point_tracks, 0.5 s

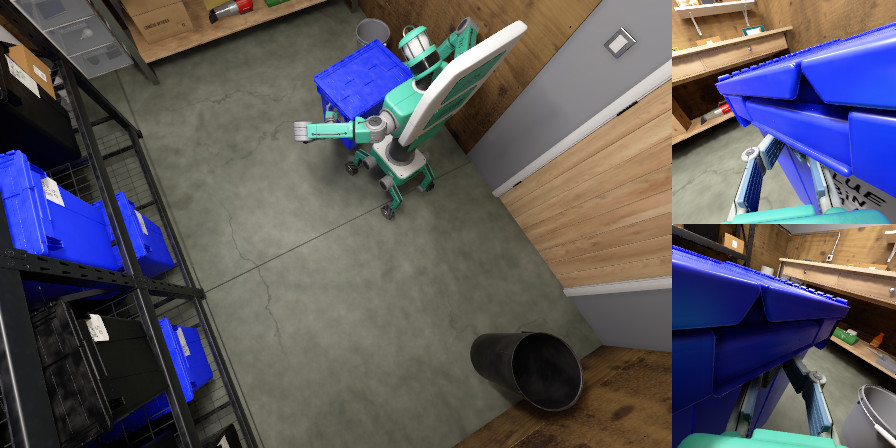R 383 -1073 2028, -98 -19 10, 21 -95 22, 0. L -27 -768 1920, 3 -93 37, 99 7 10, 0. Base. Camera 2130, 4 -29 -96
0: (409.4, 66.6, 2.016)
1: (391.3, 65.5, 2.026)
2: (391.8, 63.0, 2.031)
10: (330.1, 118.0, 1.876)
11: (332.3, 103.1, 1.921)
12: (329.2, 102.7, 1.919)
base: (0.000, 0.000, 0.000)

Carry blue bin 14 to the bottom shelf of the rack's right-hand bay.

0: (405.6, 68.0, 1.966)
1: (387.2, 66.4, 1.975)
2: (387.7, 63.9, 1.980)
10: (321.9, 118.8, 1.829)
11: (324.8, 103.5, 1.874)
12: (321.6, 103.1, 1.872)
